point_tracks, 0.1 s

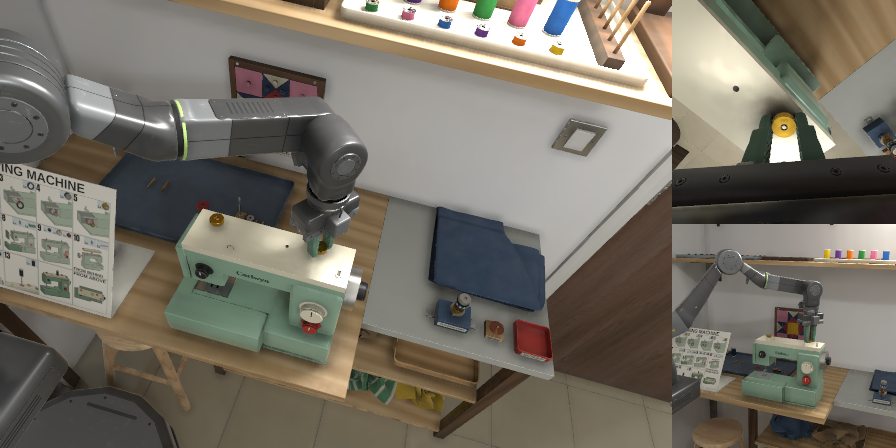R -29 39 754, -12 63 76, 77 -42 47, 24. Base. Camera 892, 12 -63 -77
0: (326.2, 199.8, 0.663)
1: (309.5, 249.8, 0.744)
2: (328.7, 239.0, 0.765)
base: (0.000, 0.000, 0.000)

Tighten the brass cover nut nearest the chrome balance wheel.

0: (326.5, 200.1, 0.662)
1: (310.6, 248.1, 0.746)
2: (328.0, 241.1, 0.761)
